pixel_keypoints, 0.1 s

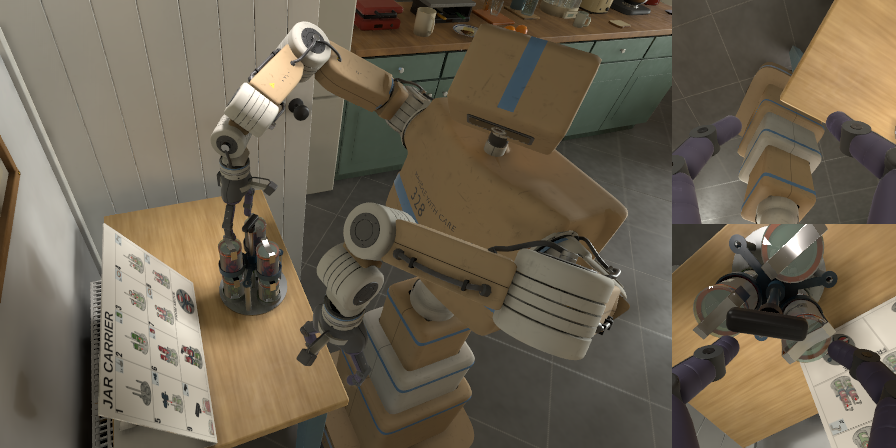R -218 -2 978, -9 71 70, -26 66 -70, 66, tips 0 -42 146, 0 41 147. L -6 234 720, -10 71 70, -79 -48 37, 63, tips 0 40 146, 0 -40 147. Base. Camera 955, 10 -71 -70

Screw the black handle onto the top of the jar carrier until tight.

R408439496416480499404522493t500500500i500501500 L503649499478686498515728501t500500500i500500500 B500500500
